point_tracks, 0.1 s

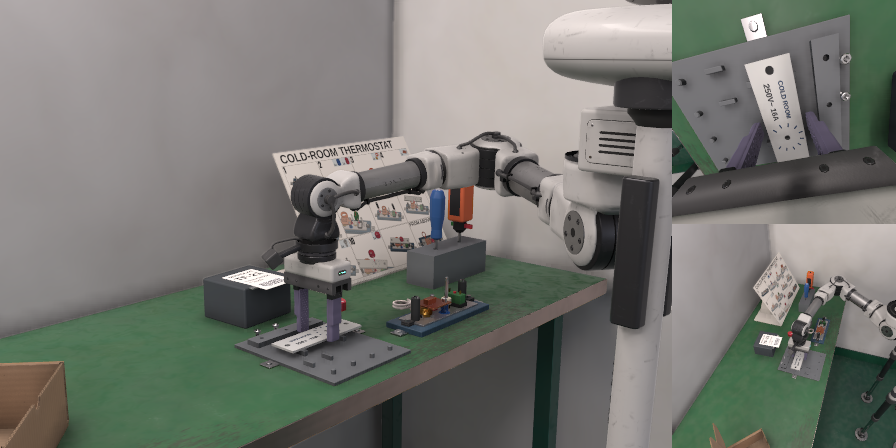R -30 174 1332, 1 98 20, -73 -13 67, 60. Base. Camera 1284, -1 -98 -21
0: (315.9, 257.7, 1.308)
1: (334.3, 333.1, 1.306)
2: (299.9, 322.5, 1.359)
base: (0.000, 0.000, 0.000)

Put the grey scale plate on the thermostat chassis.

0: (315.6, 257.8, 1.307)
1: (330.2, 332.0, 1.311)
2: (303.2, 323.7, 1.353)
